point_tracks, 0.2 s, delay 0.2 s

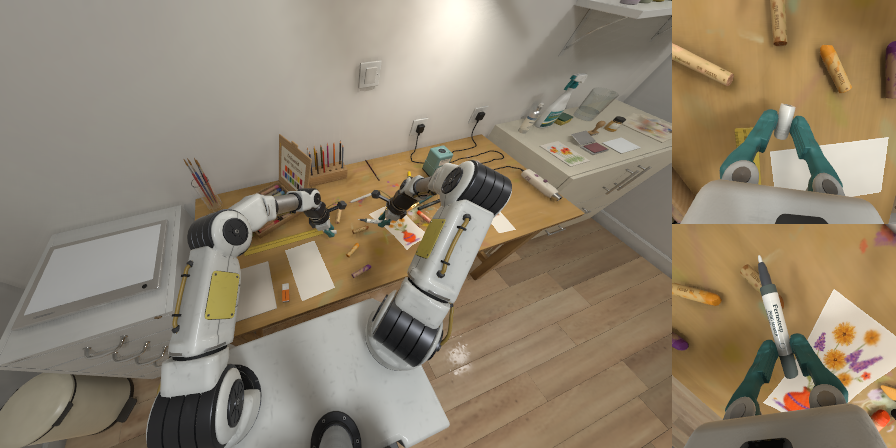R 178 -11 866, -34 51 79, 18 -79 58, 14. L -21 26 843, 34 54 77, 7 80 -60, 14. Camera 1513, 0 -60 -80
0: (398.6, 202.0, 0.771)
1: (380.9, 223.6, 0.856)
2: (381.4, 216.7, 0.876)
10: (316.6, 211.4, 0.751)
11: (329.8, 233.7, 0.833)
12: (329.3, 226.2, 0.854)

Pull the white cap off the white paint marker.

0: (424.2, 202.0, 0.784)
1: (403.9, 219.8, 0.879)
2: (405.1, 216.2, 0.889)
10: (321.1, 217.8, 0.769)
11: (333.5, 237.4, 0.855)
12: (333.1, 233.0, 0.868)
